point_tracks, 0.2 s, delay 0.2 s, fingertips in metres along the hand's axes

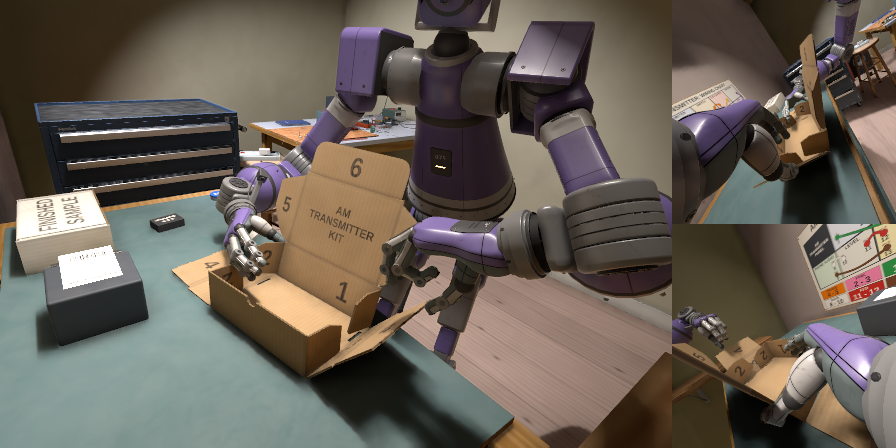R -106 59 703, 76 59 -25, -40 13 -91, 96, tips 17 -8 122, 21 106 124, 4 106 125, -12 107 122. L 98 80 484, -35 74 58, 72 60 -34, 41, tips 15 -19 125, 24 -75 126, 6 -75 125, -10 -40 66. Base. Camera 419, 5 -91 -41
0: (229.2, 216.3, 0.733)
1: (292.1, 249.6, 0.756)
2: (257.1, 263.0, 0.650)
3 thumb: (0.017, -0.008, 0.122)
4 index: (0.021, 0.106, 0.124)
5 middle: (0.004, 0.106, 0.125)
6 ring: (-0.012, 0.107, 0.122)
10: (466.9, 214.7, 0.415)
11: (434.3, 304.6, 0.474)
12: (395.0, 271.8, 0.495)
13 thumb: (0.015, -0.019, 0.125)
14 index: (0.024, -0.075, 0.126)
15 middle: (0.006, -0.075, 0.125)
16 ring: (-0.010, -0.040, 0.066)
base: (0.000, 0.000, 0.000)

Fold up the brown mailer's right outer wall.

0: (228.6, 219.0, 0.736)
1: (290.4, 251.8, 0.753)
2: (258.0, 265.5, 0.658)
3 thumb: (0.029, 0.006, 0.125)
4 index: (0.021, 0.106, 0.125)
6 ring: (-0.016, 0.106, 0.122)
10: (466.1, 215.3, 0.415)
11: (433.8, 305.2, 0.474)
12: (394.3, 272.2, 0.495)
